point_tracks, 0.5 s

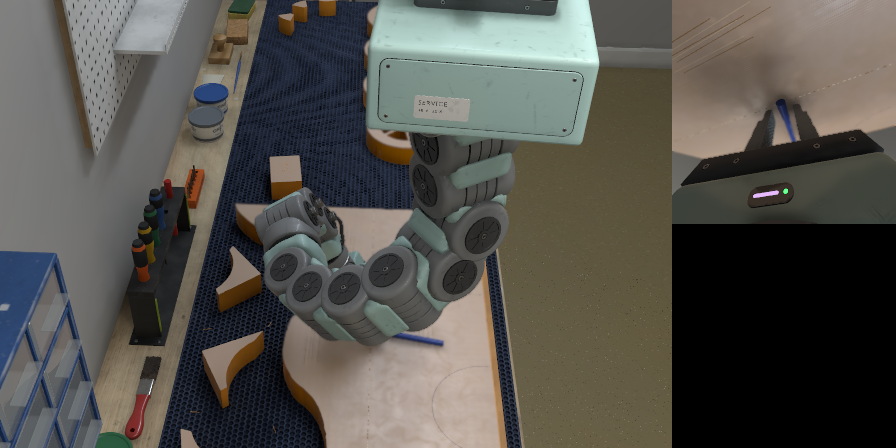R 77 193 1641, 49 74 46, 23 -62 75, 34. Base. Camera 1269, 0 -77 -64
0: (345.3, 281.5, 1.585)
1: (374.0, 337.9, 1.621)
2: (379.5, 317.3, 1.661)
base: (0.000, 0.000, 0.000)

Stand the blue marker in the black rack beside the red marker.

0: (345.1, 281.2, 1.586)
1: (375.5, 331.2, 1.633)
2: (377.6, 323.5, 1.648)
